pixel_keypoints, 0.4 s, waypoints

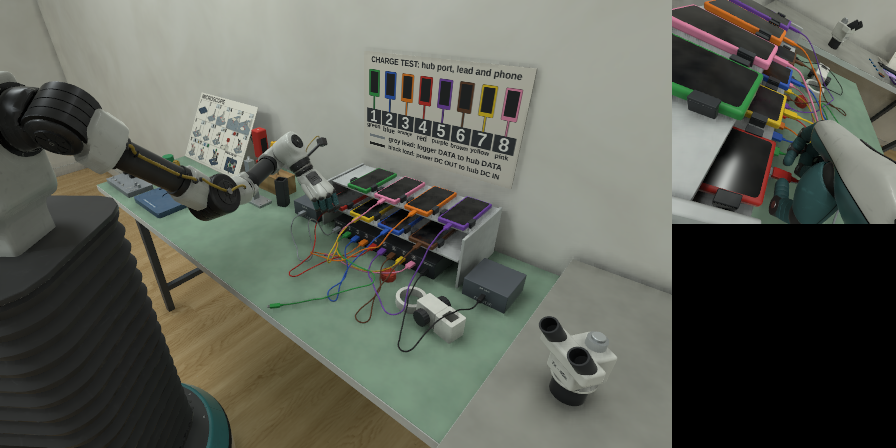R -20 -41 1217, 20 76 61, 61 39 -69, 7, tips 17 31 106, 18 63 108, 7 43 74, -10 41 64, -21 39 58. Base. Camera 1442, -4 -85 -52

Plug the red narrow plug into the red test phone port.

R482431498490478496493482501t500501500i500500500m500501500r500499502l500500501
